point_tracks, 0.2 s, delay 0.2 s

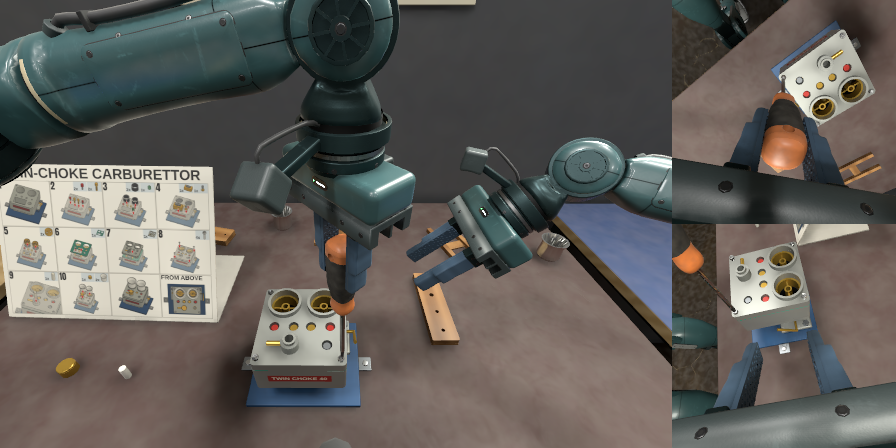R 117 58 419, -72 55 42, 0 -61 79, 43. L 6 44 310, 0 80 60, -65 -45 61, 31. Base. Head 0 37. Camera 518, 0 -80 -60
0: (502.7, 216.3, 0.368)
1: (425.4, 282.9, 0.394)
2: (415.1, 249.8, 0.444)
10: (342.1, 157.2, 0.238)
11: (325.3, 253.8, 0.325)
12: (358.3, 280.7, 0.295)
base: (0.000, 0.000, 0.000)
head: (-0.002, 0.646)

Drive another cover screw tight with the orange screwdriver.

0: (502.7, 216.4, 0.368)
1: (425.4, 283.0, 0.394)
2: (415.1, 249.9, 0.444)
10: (343.0, 157.8, 0.236)
11: (332.0, 268.1, 0.308)
12: (351.6, 266.8, 0.309)
